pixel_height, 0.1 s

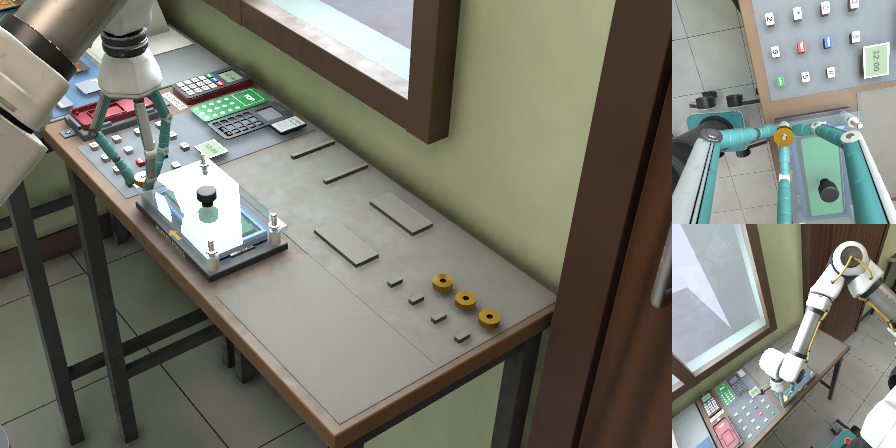R -276 725 1105, 0 100 0, 100 0 -6, 22, tips 0 -18 199, 15 10 200, -15 9 199. Base. Camera 782, 0 59 81, 100 -1 0

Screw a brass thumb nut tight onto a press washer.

R142176057500483500499t500499500i501500500m499500500 B500500500
